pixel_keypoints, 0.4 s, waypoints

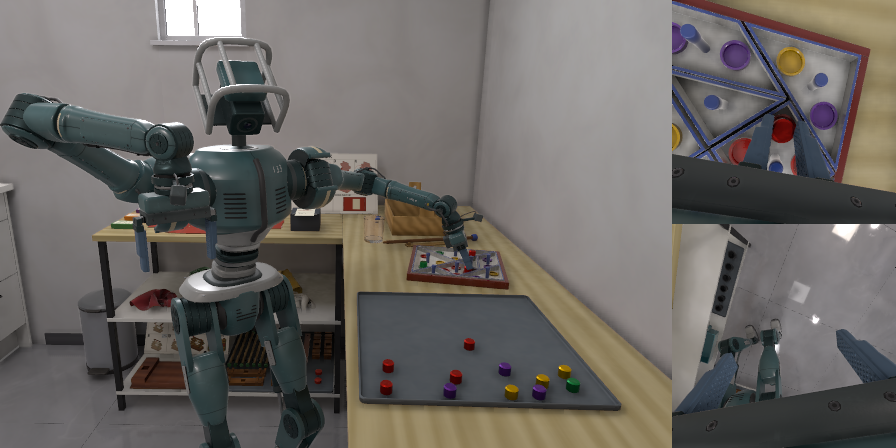R -284 61 873, -1 96 26, -81 15 -57, 110. L 436 131 1585, 40 90 16, -20 26 -95, 24. Base. Camera 583, 1 -96 -26

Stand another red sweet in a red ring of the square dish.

R338452500 L617510500631561503630556497 B500500500
